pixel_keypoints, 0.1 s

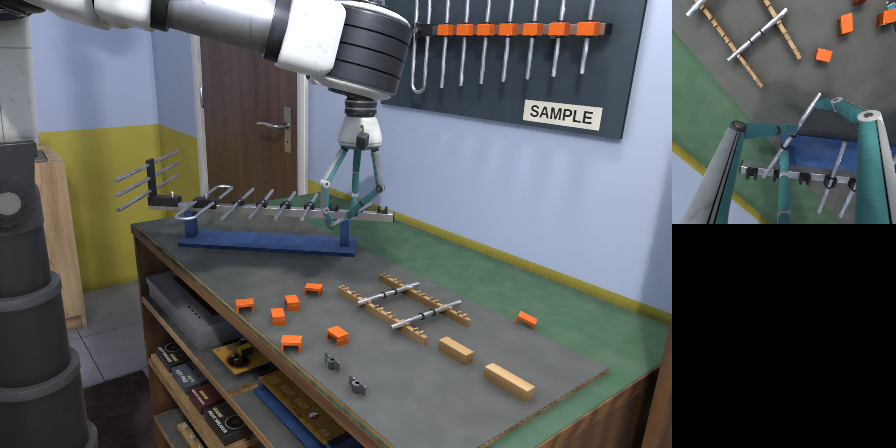R 41 -9 1083, -2 95 31, -88 -17 45, 73, tips 0 16 188, 49 28 200, -48 28 200. Base. Camera 453, 2 -95 -32

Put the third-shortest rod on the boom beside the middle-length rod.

R518385541535474549498469531t500507497i495492500m505492500 B500500500
